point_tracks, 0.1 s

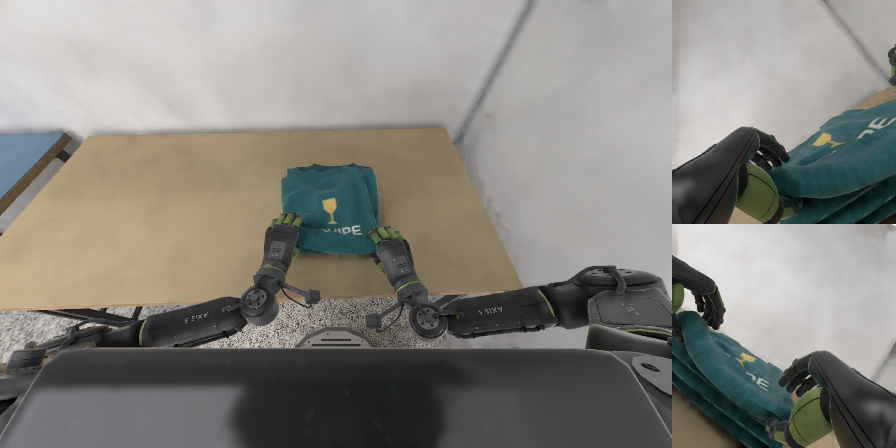R 97 58 594, -25 -19 95, -17 -96 -23, 42, tips 15 18 124, 21 75 125, 4 75 125, -13 76 122, -28 77 109. L -101 22 612, 14 -21 97, -8 97 22, 43, tips 15 -18 125, 21 -76 126, 4 -76 126, -13 -76 122, -28 -78 109. Base. Head 0 57. Camera 627, 0 -54 -84
0: (394.5, 260.5, 0.480)
1: (373.2, 255.7, 0.601)
2: (370.2, 233.7, 0.587)
3: (0.015, 0.018, 0.124)
4: (0.021, 0.075, 0.125)
5: (0.004, 0.075, 0.125)
6: (-0.013, 0.076, 0.122)
7: (-0.028, 0.077, 0.109)
10: (281.7, 244.2, 0.495)
11: (297.5, 242.2, 0.618)
12: (298.5, 219.9, 0.605)
13: (0.015, -0.018, 0.125)
14: (0.021, -0.076, 0.126)
15: (0.004, -0.076, 0.126)
16: (-0.013, -0.076, 0.122)
17: (-0.028, -0.078, 0.109)
base: (0.000, 0.000, 0.000)
head: (0.001, 1.001)

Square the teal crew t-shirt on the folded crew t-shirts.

0: (394.6, 261.2, 0.479)
1: (373.3, 256.5, 0.601)
2: (370.2, 234.0, 0.586)
3: (0.015, 0.018, 0.125)
4: (0.021, 0.077, 0.125)
5: (0.004, 0.076, 0.125)
7: (-0.028, 0.079, 0.109)
10: (281.2, 245.8, 0.493)
11: (297.2, 243.8, 0.617)
12: (298.2, 220.6, 0.602)
13: (0.015, -0.016, 0.125)
14: (0.021, -0.077, 0.126)
15: (0.004, -0.078, 0.126)
16: (-0.013, -0.078, 0.122)
17: (-0.028, -0.080, 0.109)
head: (-0.001, 1.001)
